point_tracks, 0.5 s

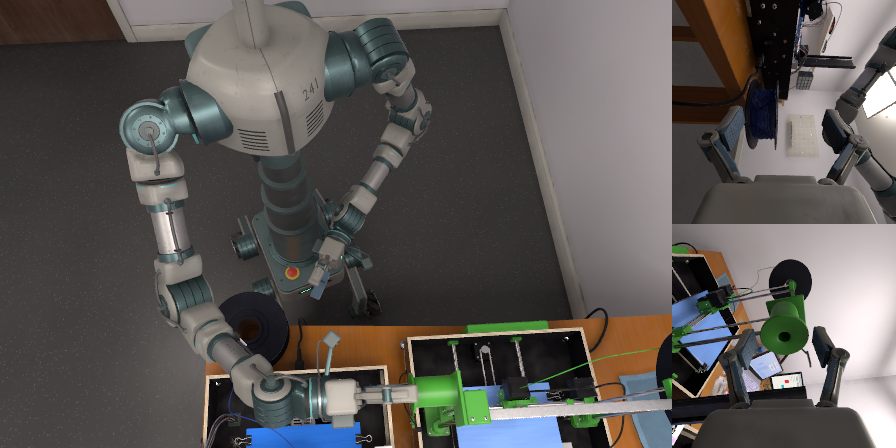R 117 274 826, 100 -5 2, 0 -28 -96, 72. L -55 165 1239, -40 83 -38, 0 -42 -91, 96. Base. Camera 2009, -1 -42 -91
0: (333.6, 395.7, 0.824)
1: (403.6, 390.3, 0.871)
2: (411.5, 392.8, 0.782)
10: (332.5, 248.7, 1.285)
11: (311.5, 283.2, 1.186)
12: (313.5, 297.4, 1.291)
base: (0.000, 0.000, 0.000)

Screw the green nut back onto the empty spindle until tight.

0: (333.1, 395.9, 0.824)
1: (403.5, 394.1, 0.868)
2: (410.8, 389.1, 0.784)
10: (332.5, 248.7, 1.285)
11: (311.5, 283.2, 1.186)
12: (313.5, 297.5, 1.291)
